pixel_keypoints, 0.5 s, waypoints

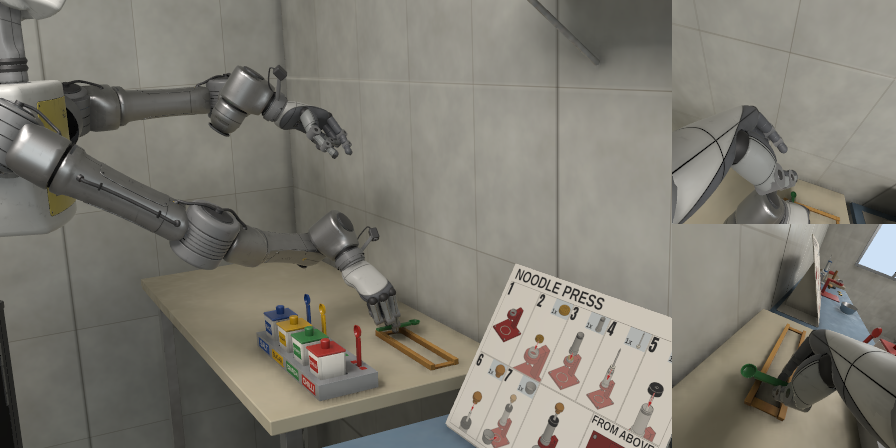R 116 212 1755, 31 90 32, 41 17 -89, 0, tips 17 39 134, 17 62 135, 6 48 75, -11 43 66. L 8 -153 1736, 60 75 -28, -59 18 -79, 17, tips 15 -27 134, 16 -74 135, 7 -47 80, -11 -43 71. Base. Camera 612, -6 -98 -21

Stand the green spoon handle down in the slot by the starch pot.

R511546450536610461541614461t501513496i502489496m500500494r500501495 L495345485509417480518419477t499500500i500500500m500501500r500500499 B500500500
